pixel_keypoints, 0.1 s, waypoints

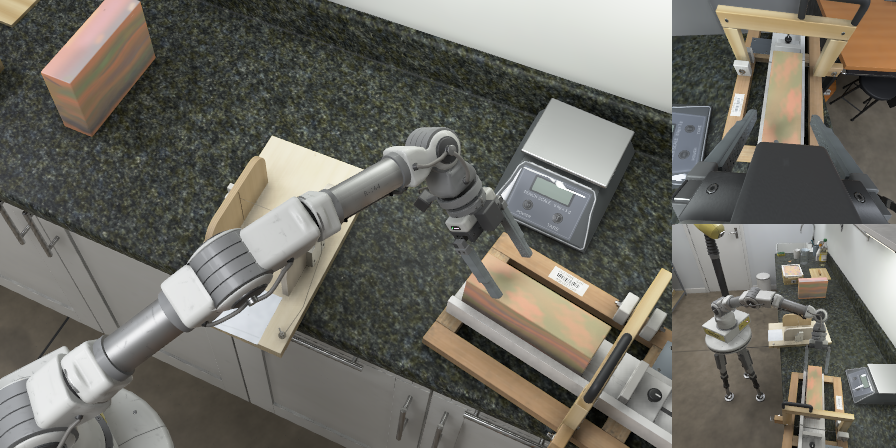R 271 72 1296, 54 74 41, -61 68 -42, 80. Camera 1298, -1 -53 -85

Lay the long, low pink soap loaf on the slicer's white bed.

done
